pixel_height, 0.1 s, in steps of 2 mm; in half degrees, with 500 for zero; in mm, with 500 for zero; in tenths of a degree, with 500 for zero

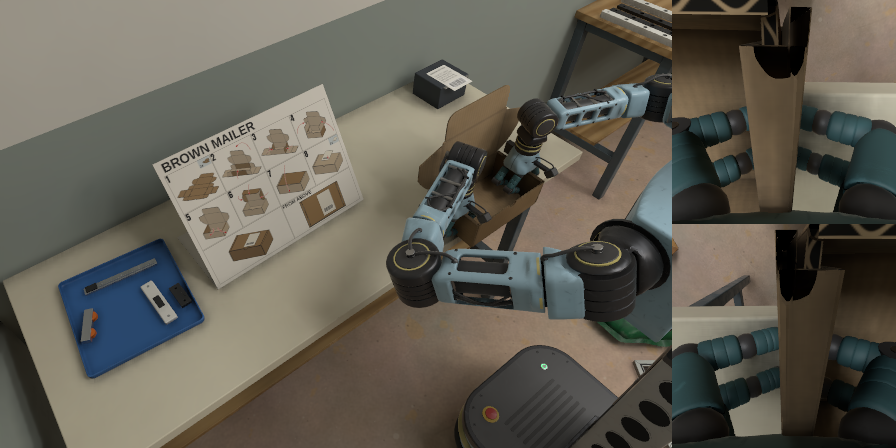R 435 921 914, 0 100 0, -80 0 -60, 5, tips 19 -6 108, 19 14 108, -19 14 108, -19 -7 108. L 253 922 776, -1 100 -1, -79 -1 -61, 5, tips 19 7 108, 19 -14 109, -19 -15 109, -19 7 107. Base. Camera 1720, -1 75 66, 100 2 0

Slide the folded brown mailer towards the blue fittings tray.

R510188399500500500495t500503497i500493496m500493496r500506495 L447230398500500499495t500497497i500505496m500505496r500493494 B504532500
